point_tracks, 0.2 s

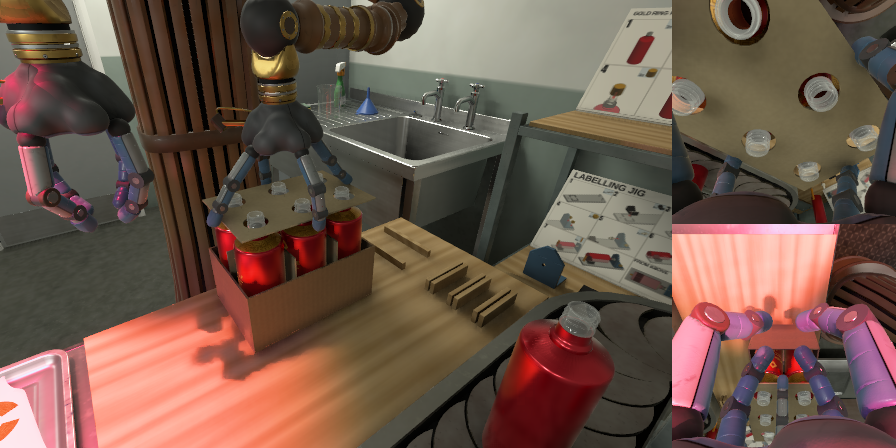R -311 -21 469, -1 87 49, 15 -49 86, 42, tips 0 -31 179, 31 0 178, 0 31 179, -31 0 178. L -84 -43 646, 3 85 53, -59 -41 69, 168, tips 0 97 179, 142 0 161, -1 -91 179, -131 0 169. Base. Camera 519, 1 -87 -49
0: (70.7, 115.6, 0.410)
1: (85.5, 217.9, 0.443)
2: (118.9, 197.3, 0.496)
3: (0.000, -0.031, 0.179)
4: (0.031, 0.000, 0.178)
5: (0.000, 0.031, 0.179)
6: (-0.031, 0.000, 0.178)
10: (282.1, 136.3, 0.582)
11: (266.4, 182.9, 0.711)
12: (317.9, 220.6, 0.581)
13: (0.000, 0.097, 0.179)
14: (0.142, 0.000, 0.161)
15: (-0.001, -0.091, 0.179)
16: (-0.131, 0.000, 0.169)
base: (0.000, 0.000, 0.000)

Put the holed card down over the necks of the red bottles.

0: (70.9, 115.7, 0.410)
1: (85.4, 218.1, 0.442)
2: (119.0, 197.3, 0.496)
4: (0.030, 0.000, 0.179)
10: (282.4, 143.0, 0.589)
11: (268.4, 189.4, 0.712)
12: (315.2, 224.6, 0.592)
13: (0.000, 0.076, 0.181)
14: (0.133, 0.000, 0.167)
15: (0.000, -0.062, 0.179)
16: (-0.129, 0.000, 0.171)
